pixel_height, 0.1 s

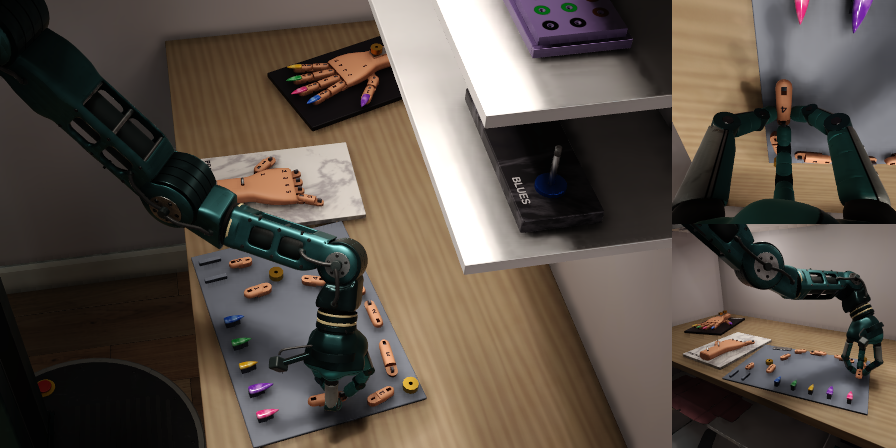R 10 1347 935, 4 100 1, 18 -2 98, 18, tips 0 -18 152, 15 8 153, -15 8 152. Base. Camera 1389, 0 72 70, 100 0 0

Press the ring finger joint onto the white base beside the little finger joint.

R337389050500500500485t500504498i495495497m502499499 B500500500
